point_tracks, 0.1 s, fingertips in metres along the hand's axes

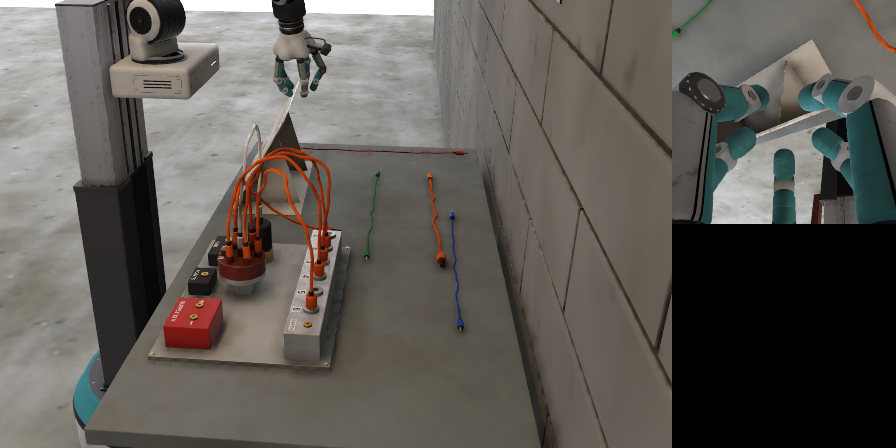R -89 -342 1847, 10 79 61, -100 7 7, 46, tips 0 -31 147, 29 -10 147, 18 25 147, -18 25 147, -30 -9 147. Base. Camera 832, 0 -91 -42
0: (292.7, 40.3, 1.774)
1: (312.4, 84.4, 1.845)
2: (286.0, 86.7, 1.849)
3 thumb: (0.000, -0.031, 0.147)
4 index: (0.029, -0.010, 0.147)
5 middle: (0.018, 0.025, 0.147)
6 ring: (-0.018, 0.025, 0.147)
7 little: (-0.030, -0.009, 0.147)
base: (0.000, 0.000, 0.000)

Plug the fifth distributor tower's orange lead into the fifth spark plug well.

0: (294.9, 58.4, 1.762)
1: (319.0, 101.2, 1.826)
2: (292.7, 105.9, 1.834)
7 little: (-0.030, -0.010, 0.147)
